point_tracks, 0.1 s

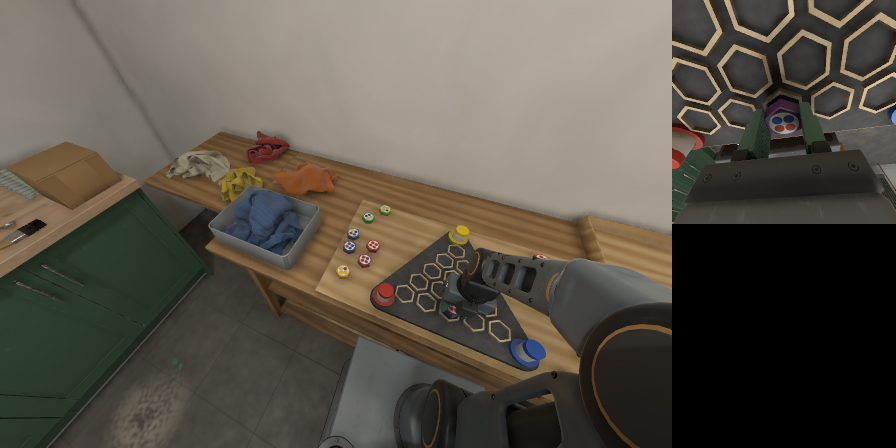R 303 211 572, 0 66 75, 92 30 -26, 38. Base. Camera 635, 0 -65 -76
0: (475.6, 284.6, 0.482)
1: (441.6, 301.3, 0.580)
2: (465.6, 310.3, 0.565)
base: (0.000, 0.000, 0.000)

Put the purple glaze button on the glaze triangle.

0: (475.3, 285.1, 0.483)
1: (442.6, 302.1, 0.580)
2: (464.1, 310.1, 0.567)
